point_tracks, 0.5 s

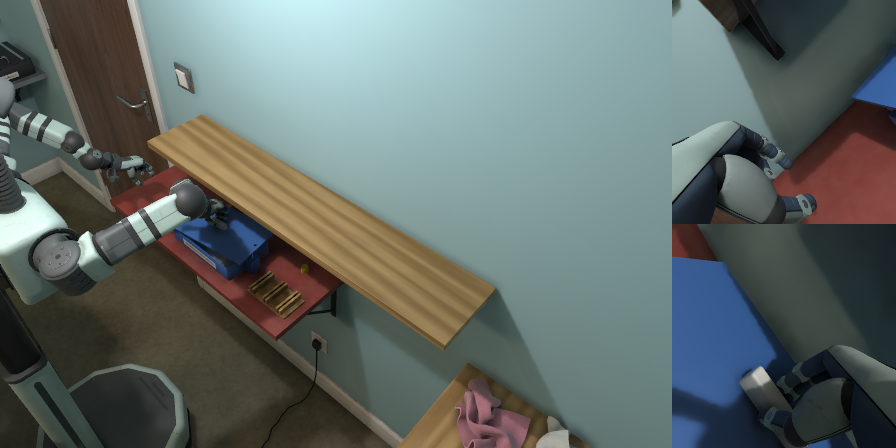R -393 -9 1758, 4 67 74, 44 -67 59, 10, tips 12 27 104, 16 50 105, 4 49 105, -10 47 100. L -655 -156 1846, 24 62 75, -64 68 -36, 18, tips 13 -18 104, 13 -61 105, 5 -36 62, -8 -34 56. Base. Camera 2116, 1 -73 -69
0: (206.8, 193.9, 1.669)
1: (212.3, 223.2, 1.749)
2: (217.5, 217.1, 1.767)
3: (0.012, 0.027, 0.104)
4: (0.016, 0.050, 0.105)
5: (0.004, 0.049, 0.105)
6: (-0.010, 0.047, 0.100)
10: (126.2, 152.7, 1.756)
11: (140.4, 181.3, 1.839)
12: (148.9, 174.1, 1.853)
13: (0.013, -0.018, 0.104)
14: (0.013, -0.061, 0.105)
15: (0.005, -0.036, 0.062)
16: (-0.008, -0.034, 0.056)
base: (0.000, 0.000, 0.000)

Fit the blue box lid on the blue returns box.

0: (207.3, 194.0, 1.672)
1: (213.2, 222.4, 1.754)
2: (217.0, 218.5, 1.765)
3: (0.014, 0.057, 0.089)
4: (0.017, 0.030, 0.096)
5: (0.004, 0.042, 0.102)
6: (-0.009, 0.042, 0.097)
10: (126.2, 152.7, 1.756)
11: (140.4, 181.3, 1.839)
12: (148.9, 174.1, 1.852)
13: (0.013, -0.017, 0.104)
14: (0.013, -0.060, 0.105)
